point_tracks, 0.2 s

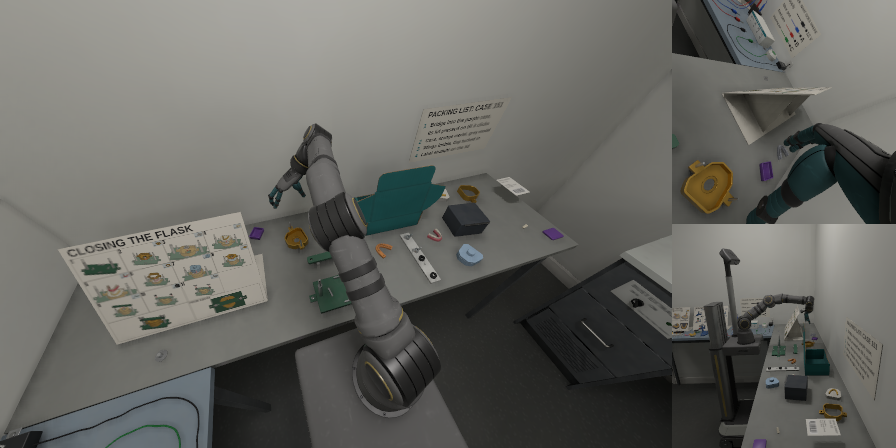R -151 -78 724, -8 55 83, -87 37 -33, 81, tips 13 -10 103, 18 89 104, 3 90 105. Base. Camera 705, 0 -67 -74
0: (284.4, 171.3, 0.624)
1: (302.6, 193.8, 0.741)
2: (273.4, 204.1, 0.708)
3: (0.013, -0.010, 0.103)
4: (0.018, 0.089, 0.104)
5: (0.003, 0.090, 0.105)
base: (0.000, 0.000, 0.000)

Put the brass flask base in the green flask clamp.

0: (285.6, 192.2, 0.681)
1: (301.9, 209.6, 0.798)
2: (275.2, 220.5, 0.763)
